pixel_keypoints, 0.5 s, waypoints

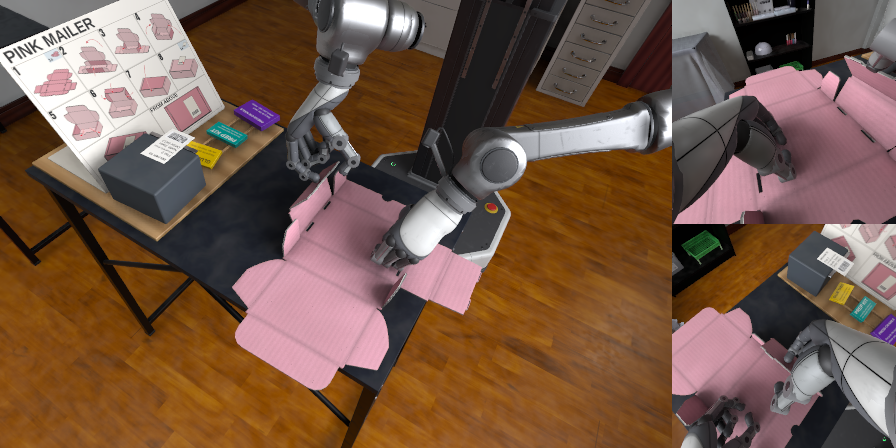R -9 -76 659, 35 85 38, -88 17 44, 21, tips 15 25 122, 17 77 123, 6 47 80, -11 44 71. L 77 40 705, -39 34 86, 53 -68 51, 2, tips 17 -35 118, 20 -60 119, 7 -47 79, -11 -44 70. Base. Camera 1308, 7 -63 -78

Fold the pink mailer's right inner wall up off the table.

R490364519528462516504470519t500500500i500498500m501500500r500500500 L580510522546533522538551518t499504504i498491505m500500500r500500499 B500500500
